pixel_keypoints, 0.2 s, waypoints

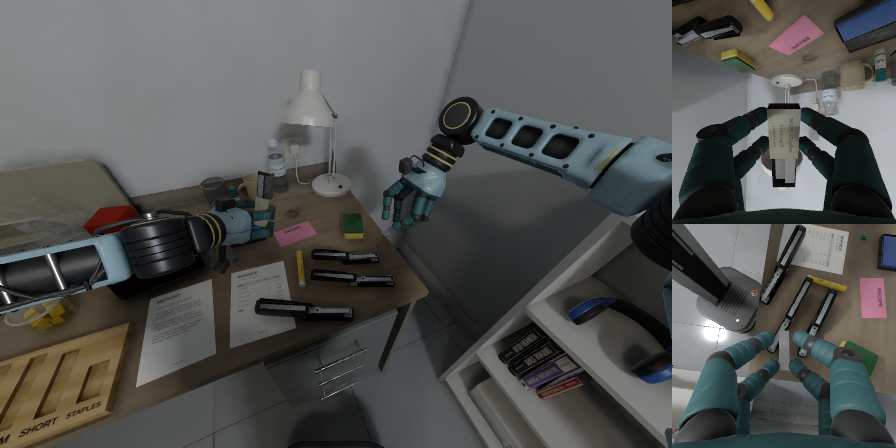R 136 -10 508, -43 79 42, -49 -60 63, 18, tips 18 -17 131, 19 17 131, -19 13 132, -19 -12 132. L -167 -21 508, 30 -22 93, -94 -24 25, 29, tips 19 22 131, 19 -23 131, -19 -22 131, -19 23 131. Base. Head 0 42. Camera 543, 0 -74 -67

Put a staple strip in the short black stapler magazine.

R601459650562511624557498615t500500500i500500500m500493498r500507498 L343498455390479462403486466t500494498i500508498m500509497r500492498 B500500500 E500500
